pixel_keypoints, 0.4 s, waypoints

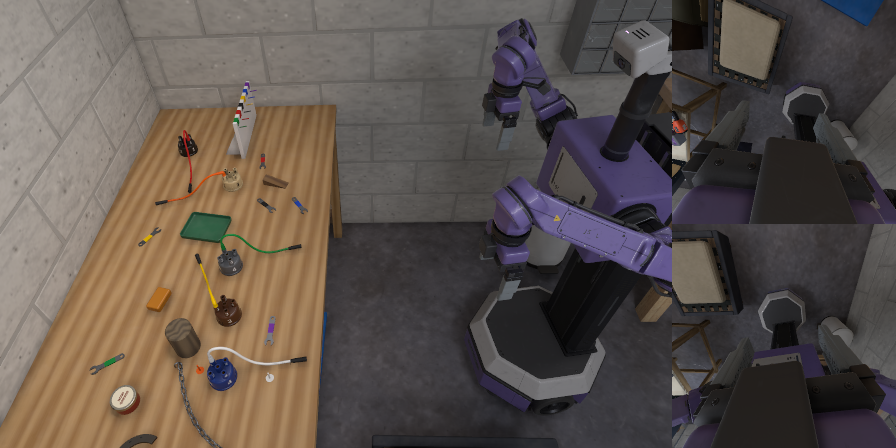R 414 -235 1218, 5 67 74, -12 -73 68, 94. L 331 103 974, 5 67 74, -12 -73 68, 94. Base. Camera 1186, -6 -67 -74

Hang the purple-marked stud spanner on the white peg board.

R667303500 L669516500648541500668607500 B626502515
